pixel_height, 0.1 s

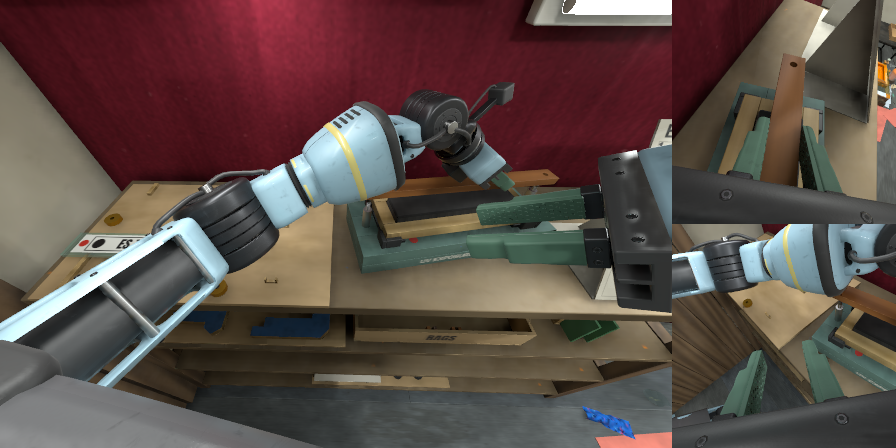R 139 170 152, -70 58 43, 53 1 85, 36. L 301 279 378, 80 58 14, 17 0 -99, 29. Base. Camera 427, 0 73 68, 100 0 0

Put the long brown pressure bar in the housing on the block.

R488228257 L497178143500499499490 B500500500
